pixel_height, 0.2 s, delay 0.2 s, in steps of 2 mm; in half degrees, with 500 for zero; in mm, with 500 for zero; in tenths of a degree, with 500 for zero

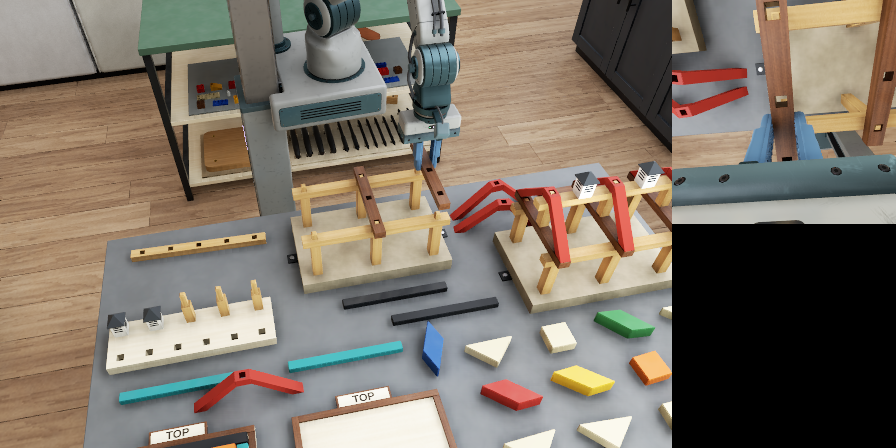R 156 768 897, 0 100 0, -98 0 -19, 21. Base. Camera 1816, -3 73 69, 100 4 0

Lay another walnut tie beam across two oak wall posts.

R424174508500501500480 B500500500
